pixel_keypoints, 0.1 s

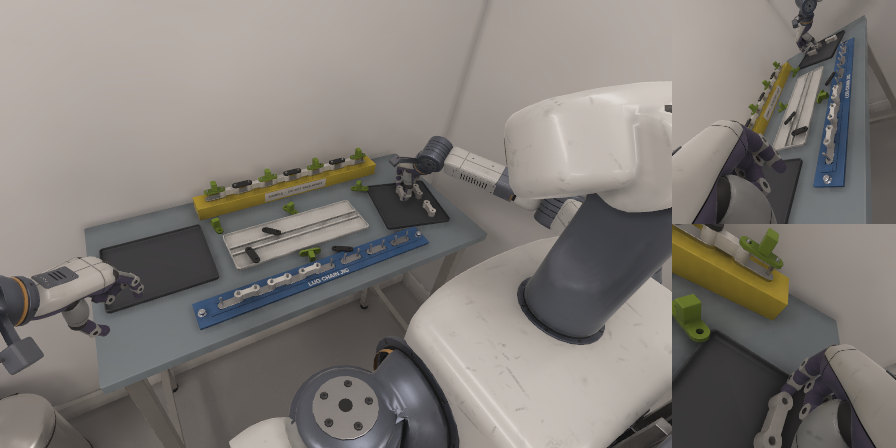R 207 -105 1172, -8 74 67, -20 -67 72, 35, tips 15 12 124, 15 80 125, 7 43 69, -10 40 61, -21 39 55. L -334 133 578, 5 57 82, -51 72 -47, 34, tips 15 -13 124, 15 -80 125, 7 -43 74, -10 -40 66, -22 -39 60. Base. Camera 712, 8 -74 -67

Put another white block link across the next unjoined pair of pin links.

R573400500566455505563443495t501509499i501491499m500500497r500500497l500500498 L236573500270651498299604502t499501500i500500500m500500500r500500500l500500500 B500500500
